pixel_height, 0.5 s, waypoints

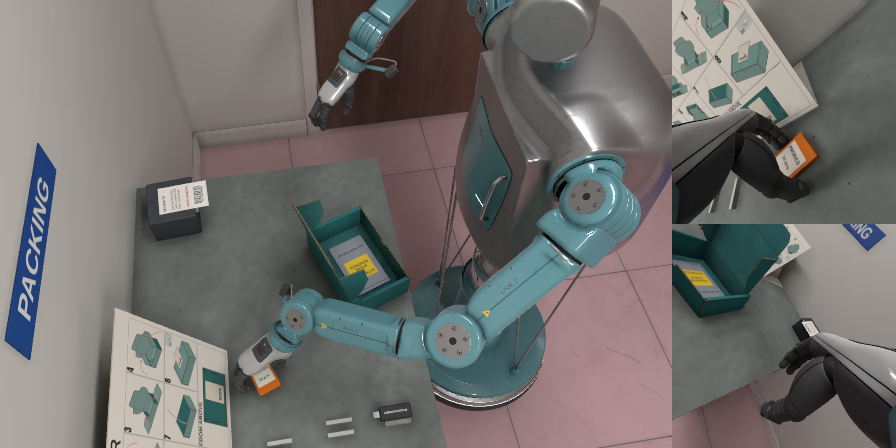R -26 1068 1010, -5 100 4, -78 -1 -62, 57, tips 15 11 125, 21 83 125, 4 83 125. L -174 1196 420, 2 100 -5, 87 1 50, 63, tips 15 -8 125, 21 -85 126, 4 -85 125. Base. Camera 1211, -2 84 55, 100 2 0

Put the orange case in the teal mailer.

R333117143500500500501t500500500i500500500m500500500 L262373015500500500467t501482498i500512499m500510499 B500500500
